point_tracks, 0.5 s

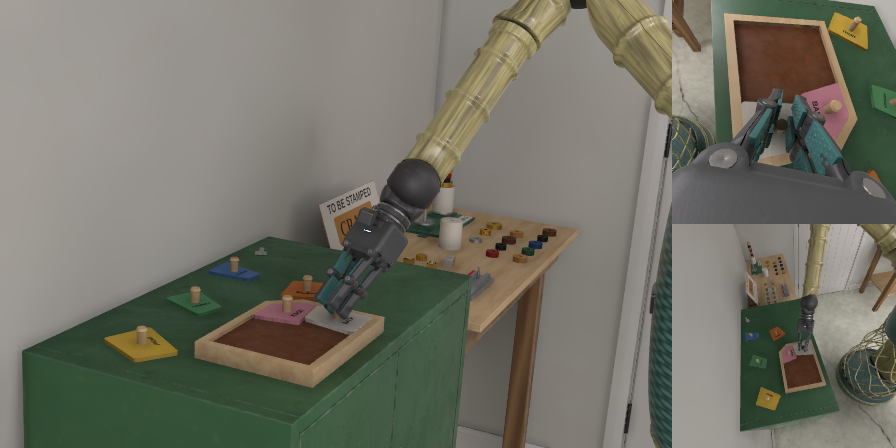R -1 120 1656, -55 79 -26, -67 -24 71, 15. Base. Camera 1512, 6 -96 -26
0: (375.8, 238.4, 1.686)
1: (342.1, 301.9, 1.643)
2: (327.3, 295.5, 1.668)
base: (0.000, 0.000, 0.000)

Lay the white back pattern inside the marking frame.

0: (375.2, 238.5, 1.687)
1: (346.8, 304.4, 1.636)
2: (322.5, 294.1, 1.677)
